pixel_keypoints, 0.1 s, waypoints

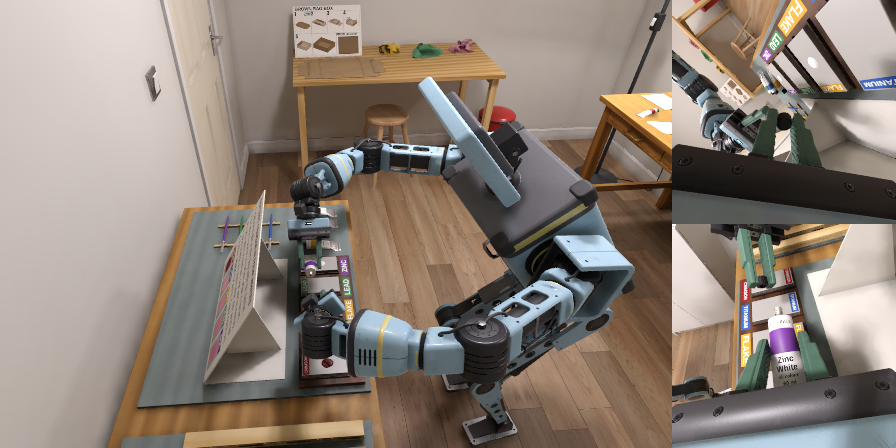R -67 108 1190, 7 97 -23, -100 6 -5, 33. L -40 182 1101, -2 -20 98, -79 60 11, 17. Base. Camera 972, -1 -78 -63

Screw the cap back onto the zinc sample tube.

R472494500483558500466560500 L476634518473599512479586506 B500501500
